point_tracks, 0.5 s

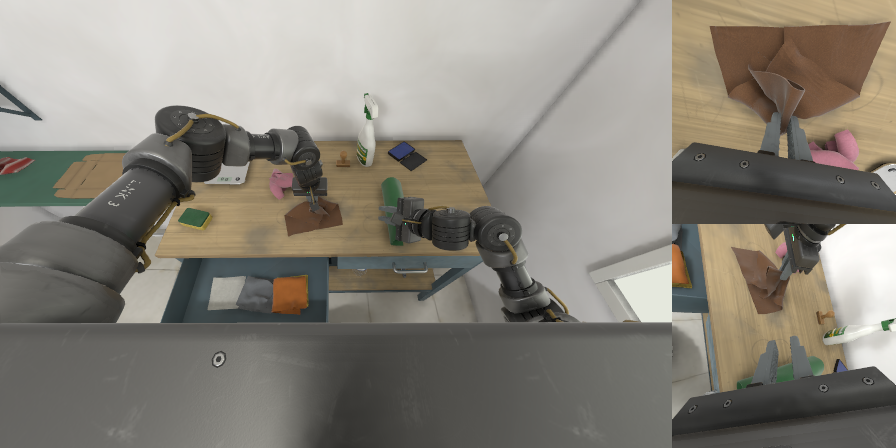R 139 -31 654, -51 -20 84, -1 -97 -24, 18. L -85 -94 823, -1 28 96, -100 0 -1, 11. Base. Head 0 59. Camera 1572, 0 -52 -86
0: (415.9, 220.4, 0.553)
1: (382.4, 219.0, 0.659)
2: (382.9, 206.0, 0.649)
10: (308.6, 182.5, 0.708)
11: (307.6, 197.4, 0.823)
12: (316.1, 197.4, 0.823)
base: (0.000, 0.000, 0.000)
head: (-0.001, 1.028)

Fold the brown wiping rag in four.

0: (416.0, 220.5, 0.553)
1: (382.5, 219.0, 0.659)
2: (383.0, 206.0, 0.649)
10: (309.3, 185.3, 0.739)
11: (309.2, 198.9, 0.854)
12: (316.1, 198.9, 0.854)
